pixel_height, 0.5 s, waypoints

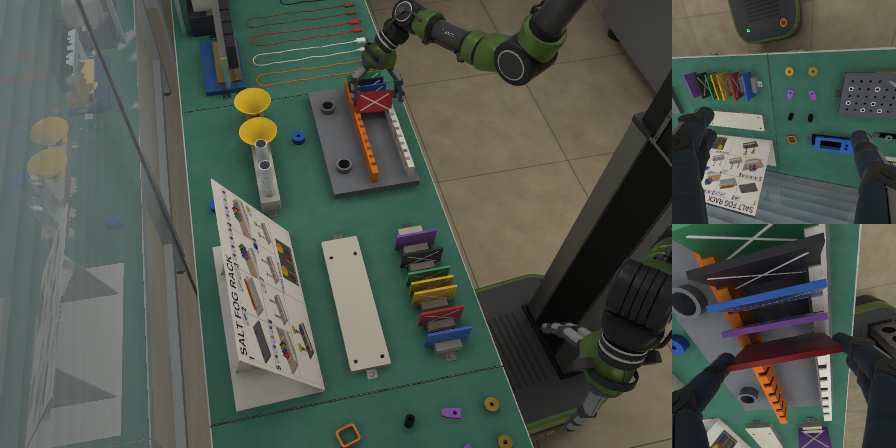R 106 1187 1228, -4 98 -21, 100 6 7, 101, tips 0 -57 146, 12 54 147, -12 69 147. L 354 927 343, -18 96 22, 5 23 -97, 126, tips 0 75 145, 12 -74 147, -12 -74 147. Base. Camera 1299, 0 83 56, 100 0 0

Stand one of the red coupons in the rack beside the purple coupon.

R373101093502497491485t500516501i500477500 L562374372500500500500 B500500500
